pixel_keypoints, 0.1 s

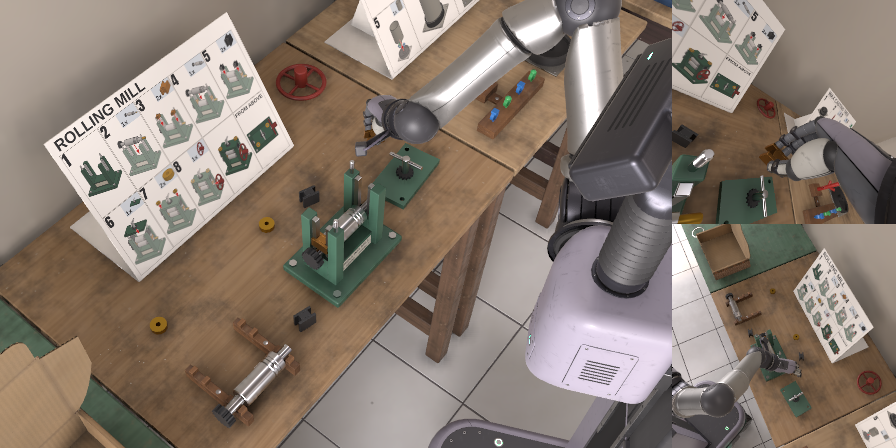R 68 -158 1431, -9 46 89, -29 -86 42, 15, tips 10 29 106, 18 57 107, 2 57 107, -11 70 102. Base. Camera 1241, 0 -59 -81

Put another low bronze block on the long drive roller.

R537308466532383467533369465t501519493i500492498m501491497r500500500 B500500500
